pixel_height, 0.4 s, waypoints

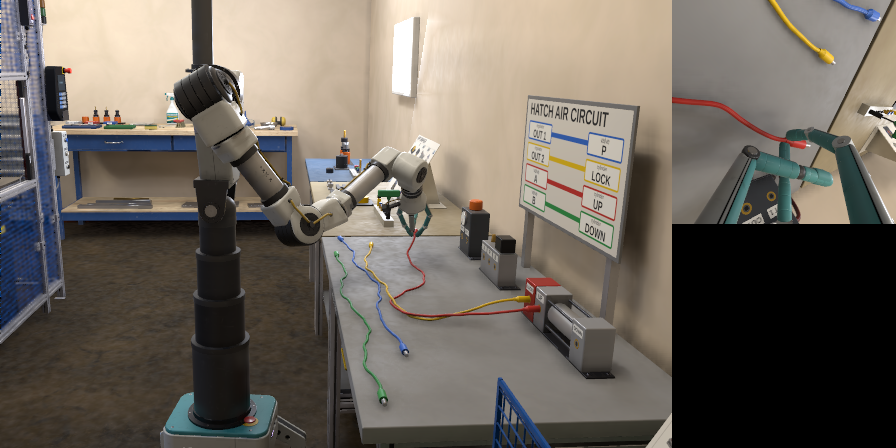R 247 483 1899, 14 78 61, 18 -62 76, 35, tips 0 53 154, 7 5 200, -8 6 200. Base. Camera 545, 0 23 97, 100 -1 0

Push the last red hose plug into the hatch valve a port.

R423241062493554504515t500500501i471498489m528496489 B500500500
